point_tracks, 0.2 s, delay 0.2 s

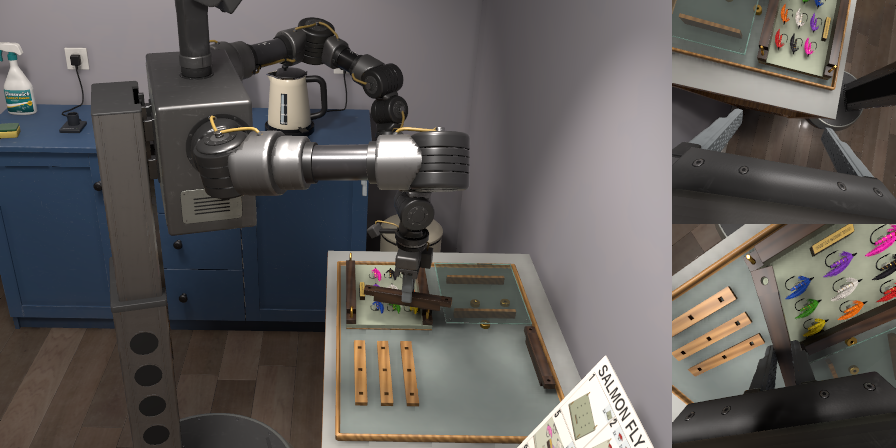R 155 149 1649, -1 87 49, 25 -47 85, 21. L 134 -83 1972, -1 100 4, -100 -1 0, 110. Base. Camera 1850, 1 -88 -48
0: (410.3, 244.1, 1.590)
1: (405.5, 297.2, 1.631)
2: (408.7, 286.8, 1.666)
10: (387.9, 144.1, 1.967)
11: (361.9, 190.5, 1.972)
12: (412.4, 191.2, 1.972)
base: (0.000, 0.000, 0.000)

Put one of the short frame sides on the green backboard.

0: (392.8, 244.3, 1.622)
1: (390.4, 293.9, 1.672)
2: (390.0, 288.7, 1.689)
10: (388.0, 144.2, 1.966)
11: (362.0, 190.6, 1.971)
12: (412.4, 191.3, 1.972)
